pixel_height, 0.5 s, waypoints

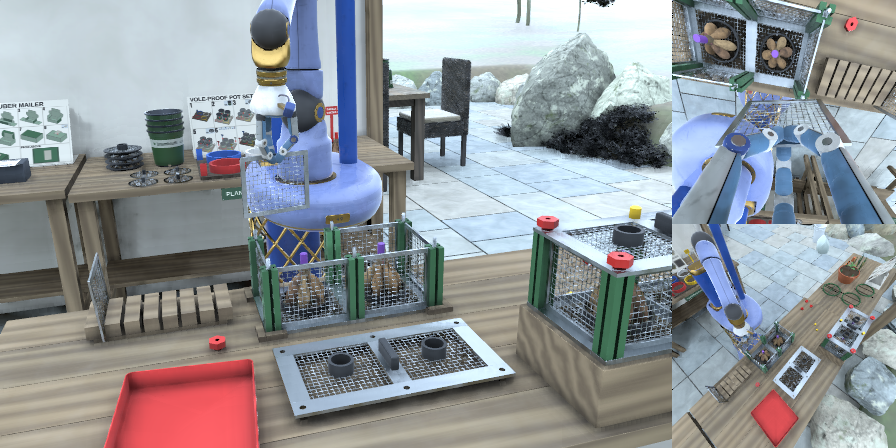R -134 270 1215, -4 100 7, -100 -4 7, 1, tips 0 -7 146, 6 3 146, -11 6 147. Base. Camera 584, -1 33 94, 100 3 0

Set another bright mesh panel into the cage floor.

R291174272502526500499t500509496i488494493m513491492
